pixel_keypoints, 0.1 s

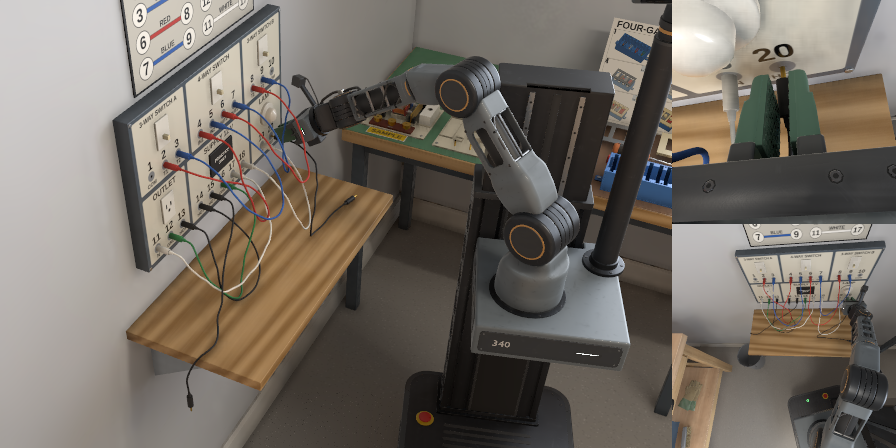R -122 -213 1954, -79 21 58, 42 -50 76, 11. Base. Camera 1213, 3 -79 -62

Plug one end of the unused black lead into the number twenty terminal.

R483341503441364504445359500 B500500500
